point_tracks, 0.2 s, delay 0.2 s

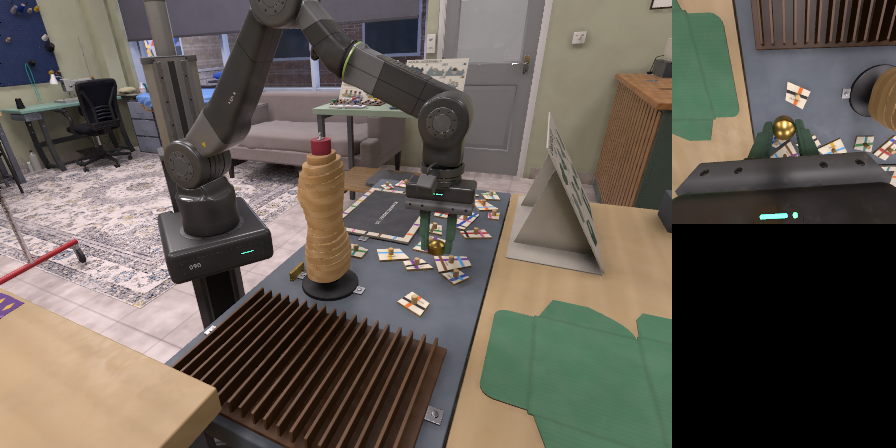R 183 37 684, 5 90 44, -91 -14 39, 31. Base. Camera 464, -5 -90 -43
0: (440.3, 180.6, 0.632)
1: (450.2, 245.4, 0.674)
2: (421.6, 241.0, 0.694)
base: (0.000, 0.000, 0.000)

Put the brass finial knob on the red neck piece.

0: (404.2, 120.6, 0.612)
1: (413.3, 189.3, 0.664)
2: (389.7, 189.8, 0.666)
